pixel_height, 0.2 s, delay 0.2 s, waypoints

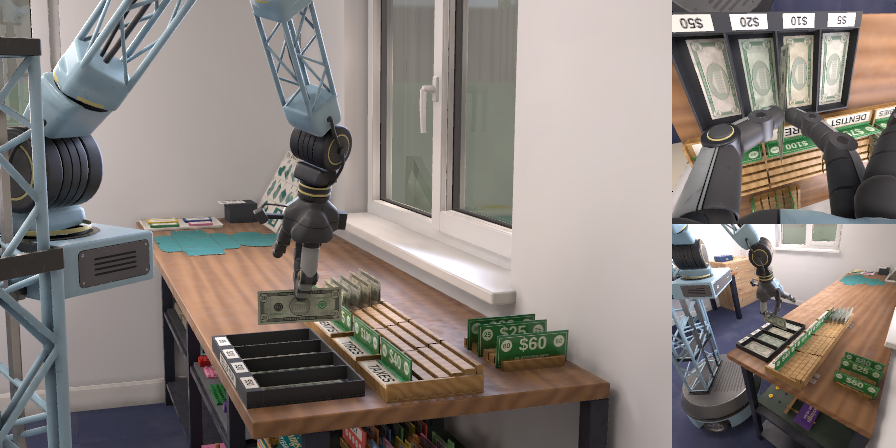R -65 372 1639, -14 97 22, -17 -24 96, 0, tips 0 -12 176, 30 125 157, 0 10 178, -30 125 157. Base. Camera 539, 0 15 99, 100 0 0

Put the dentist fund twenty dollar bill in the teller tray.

R292333078502486502500t500501500i500500501m500498499 B500500500
